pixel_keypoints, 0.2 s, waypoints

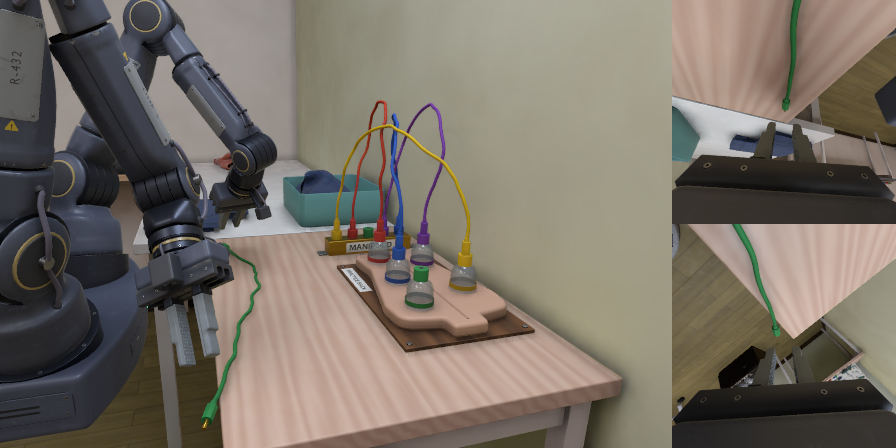R -162 150 556, 30 88 -38, 90 -40 -21, 24. L -243 -4 1076, -38 59 71, -81 15 -56, 24. Base. Camera 363, 1 -96 -27

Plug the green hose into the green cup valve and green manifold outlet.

R343570513342715501373696502 L405459499383506503401502503 B500500500
